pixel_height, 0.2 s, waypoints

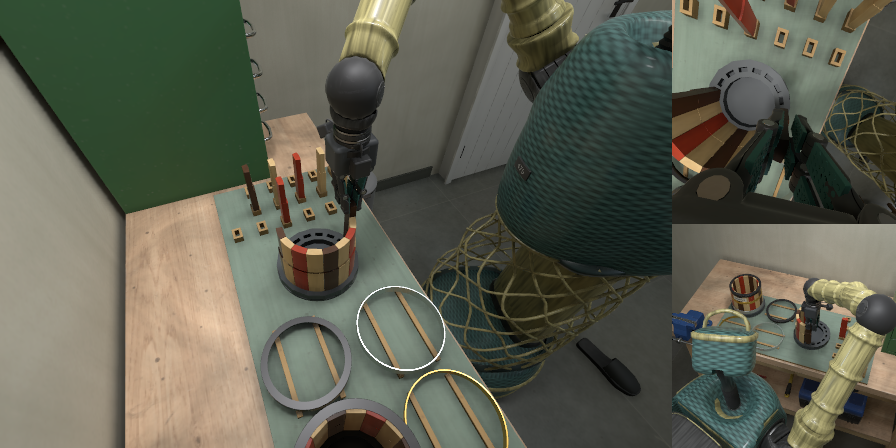R 30 470 472, 0 100 0, 92 0 39, 13. Base. Camera 653, 1 76 65, 100 -1 0

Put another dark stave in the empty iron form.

R346200181500501500494 B500500500
